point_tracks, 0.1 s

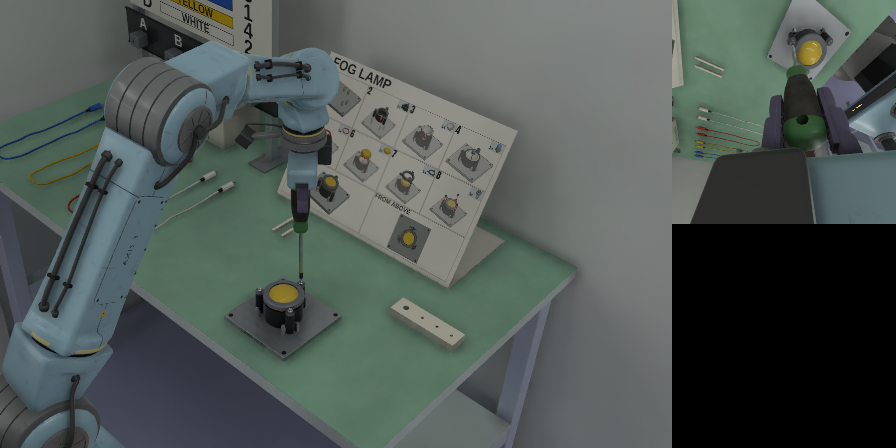R -52 -52 1352, -3 80 59, 0 59 -80, 31. Base. Camera 1807, 5 -80 -60
0: (302.6, 123.5, 1.281)
1: (302.6, 181.1, 1.373)
2: (301.7, 199.5, 1.331)
base: (0.000, 0.000, 0.000)

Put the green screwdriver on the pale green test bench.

0: (302.7, 121.7, 1.279)
1: (302.5, 181.2, 1.367)
2: (301.8, 196.2, 1.333)
